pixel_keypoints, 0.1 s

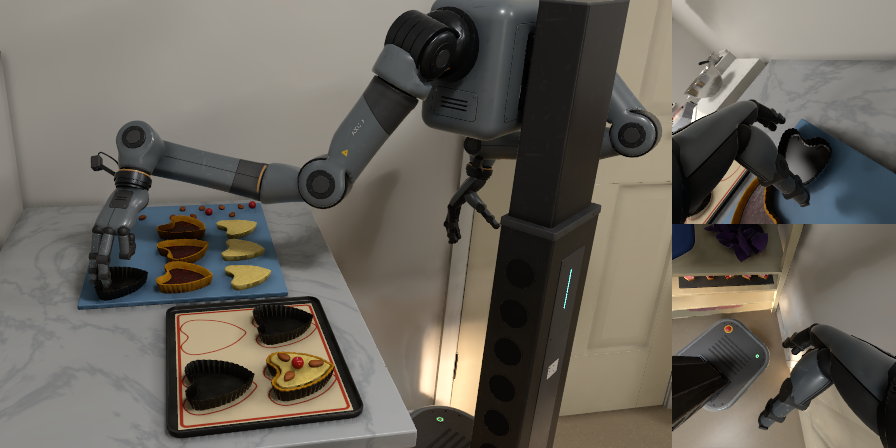R 340 18 1697, 34 94 -3, -77 30 56, 96, tips 17 -13 122, 29 106 123, 6 107 125, -18 107 121. L -396 70 1235, -3 92 38, 15 -37 92, 96, tips 17 13 122, 29 -106 123, 6 -107 125, -13 -41 67. Base. Camera 1432, 4 -92 -38

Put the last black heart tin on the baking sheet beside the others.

R619441500 L274466501t500500500i500500500m500500500r500500500 B500500500
